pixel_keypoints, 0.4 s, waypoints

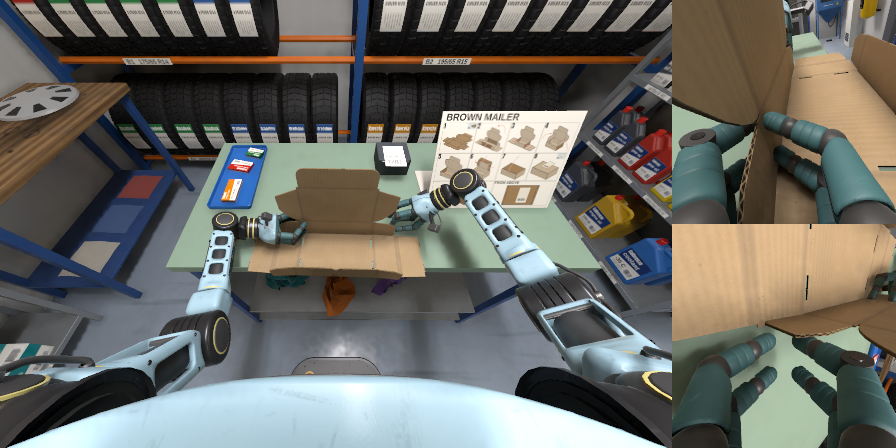R 185 -7 700, -66 41 63, -75 -40 -53, 14, tips 18 -15 131, 19 15 131, -19 15 131, -19 -15 131. L -94 19 686, 96 4 27, 8 91 -41, 0, tips 20 -10 121, 19 -22 129, -19 -17 128, -19 -4 125. Base. Head 0 55. Camera 1490, 0 -58 -82

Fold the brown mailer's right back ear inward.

R585494456553522466544514458t500500500i500500500m500500500r500500500 L429508511469515512468506512t499495497i500525489m500524488r500478482 B500500500
